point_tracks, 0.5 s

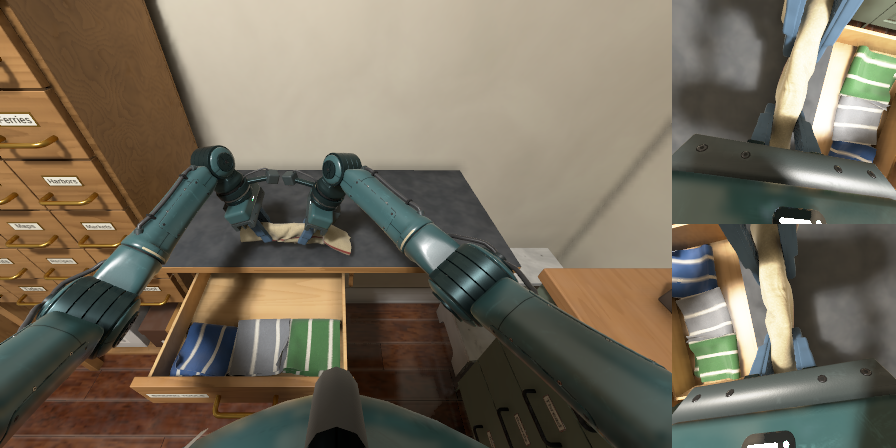R -78 26 661, -43 63 64, -1 -72 70, 24. L -165 19 663, 33 65 68, -1 73 -69, 26. Base. Head 0 42. Camera 1379, 0 -74 -67
0: (322.7, 199.7, 0.584)
1: (302.2, 240.5, 0.646)
2: (303.5, 227.1, 0.677)
10: (238.8, 195.3, 0.581)
11: (265.1, 238.2, 0.647)
12: (268.6, 224.0, 0.679)
base: (0.000, 0.000, 0.000)
head: (0.001, 0.735)

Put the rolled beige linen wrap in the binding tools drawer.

0: (311.0, 196.1, 0.564)
1: (291.1, 237.0, 0.630)
2: (292.7, 224.2, 0.657)
10: (223.7, 191.9, 0.561)
11: (253.4, 234.7, 0.632)
12: (257.0, 220.8, 0.660)
